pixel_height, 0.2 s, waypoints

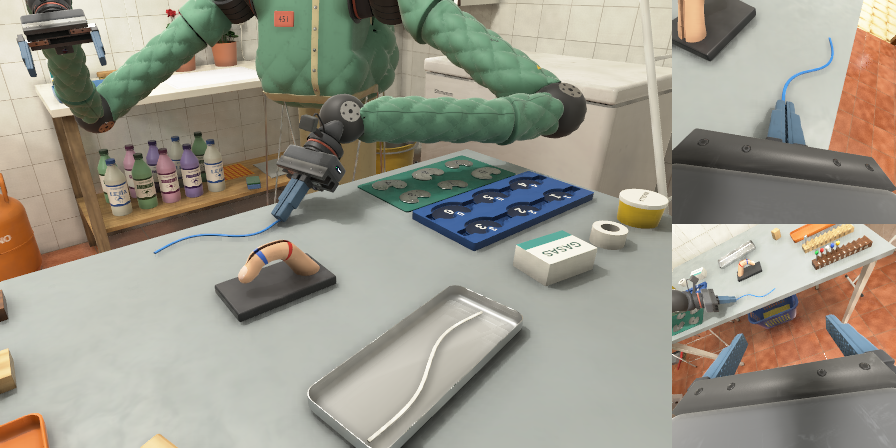R -505 132 945, 41 55 -73, -89 8 -45, 110. L -101 354 744, -52 60 -61, -76 0 65, 1. Camera 374, -1 45 89, 100 2 0

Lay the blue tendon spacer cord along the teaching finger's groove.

R066062242500500500500 L278201039500500500499
